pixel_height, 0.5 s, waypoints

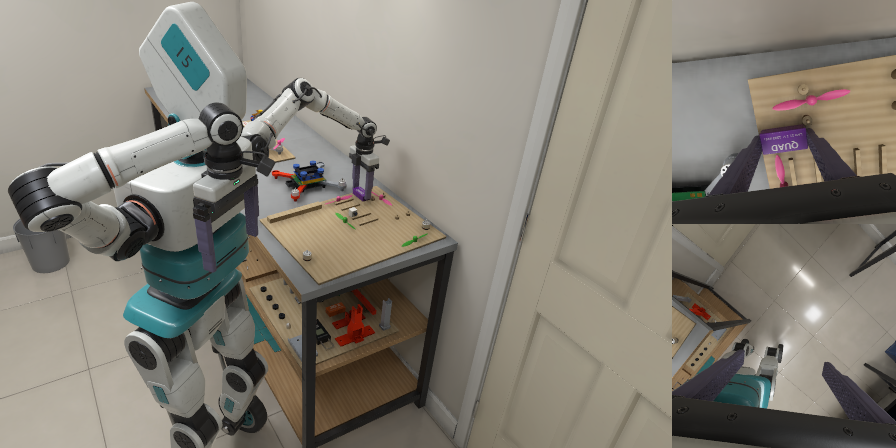R -187 617 864, 0 100 0, -46 0 -89, 128. L 130 987 1764, 0 100 0, 52 0 -85, 71. Base. Camera 1020, 2 54 84, 100 -3 0

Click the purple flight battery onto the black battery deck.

R231245404 L360179078500501500490 B500500500
